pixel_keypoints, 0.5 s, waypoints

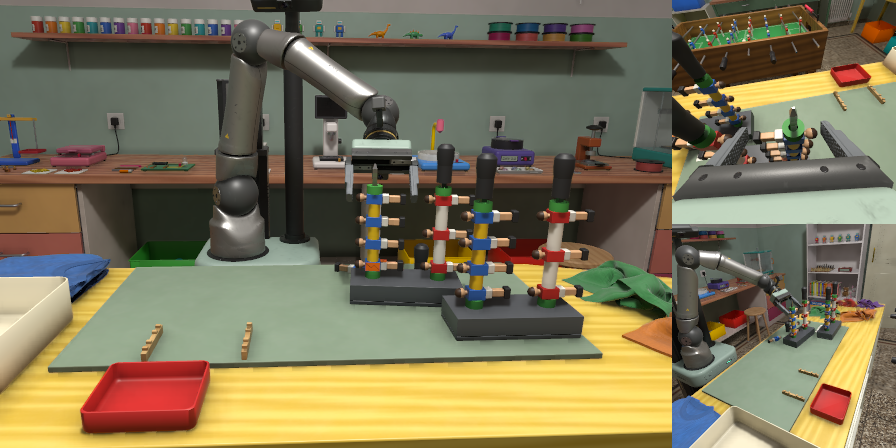R 81 -54 907, -5 77 -64, -100 -2 5, 103. Base. Camera 393, 1 -96 -27

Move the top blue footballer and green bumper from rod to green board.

R544386500564454502525453499 B500500500
